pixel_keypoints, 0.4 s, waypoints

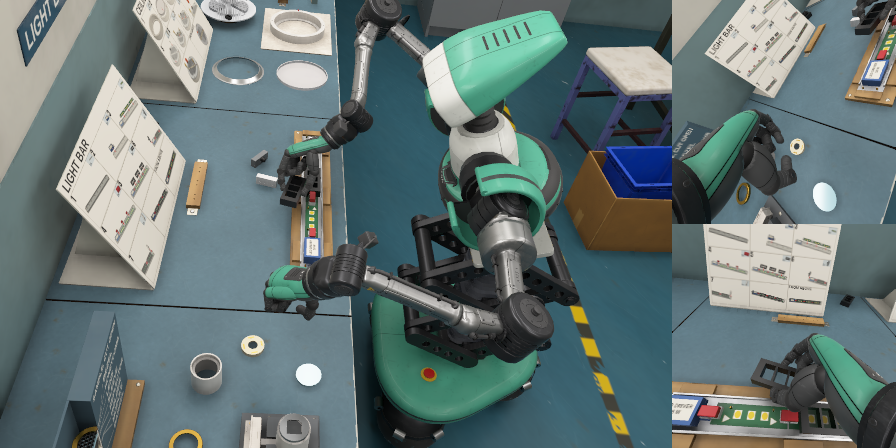R -99 -85 1510, -23 94 24, -96 -25 9, 22, tips 15 21 124, 15 71 125, 6 45 63, -10 42 56, -22 42 51. L -83 155 1169, -11 71 69, 84 45 -32, 11, tips 17 -29 106, 18 -65 108, 7 -44 74, -10 -40 66, -21 -39 59. Base. Camera 1852, 12 -71 -69

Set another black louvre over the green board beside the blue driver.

R481395489481472491471470487t501517496i502483496m500500500r500499501l500500500 L458560500460631501448620499t500500500i500500500m500500500r500500500l500500500 B500500500
